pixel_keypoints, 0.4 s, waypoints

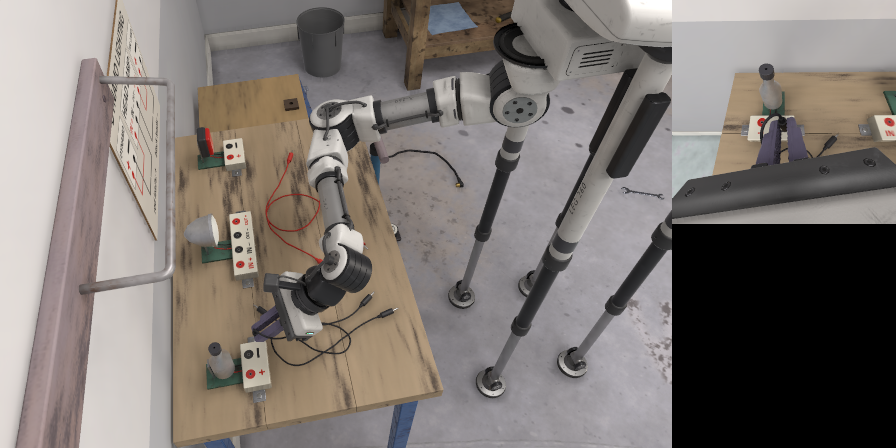R -136 195 985, -69 55 47, -34 -82 46, 10. Camera 992, -2 -61 -79

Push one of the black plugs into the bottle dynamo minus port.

R458626510414678507412663505
